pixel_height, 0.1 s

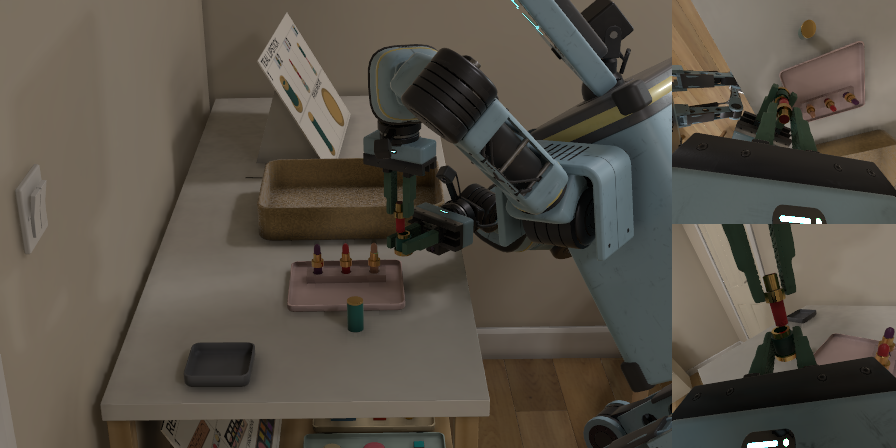R 87 803 1684, -73 -1 -69, -69 0 73, 25. L 85 739 1687, 0 100 -1, -83 1 56, 20. Base. Camera 917, -1 41 91, 100 3 0

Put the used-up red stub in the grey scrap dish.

R400243114500500500475 L377207189500497500480 B500500500
